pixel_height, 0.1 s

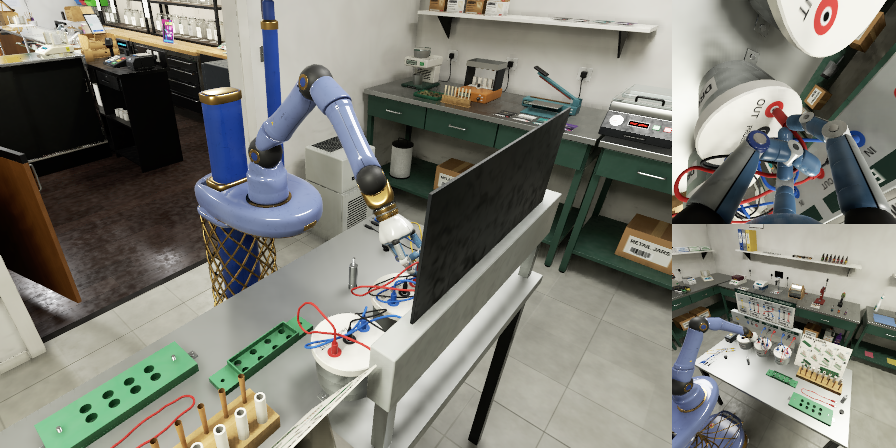R 207 642 848, 44 79 -42, 56 -61 -56, 18, tips 0 28 102, 8 7 144, -10 7 145. Base. Camera 794, 1 51 86, 100 -2 0

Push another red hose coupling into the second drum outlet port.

R412272143505502506485t500500500i492497495m509496496 B500500500
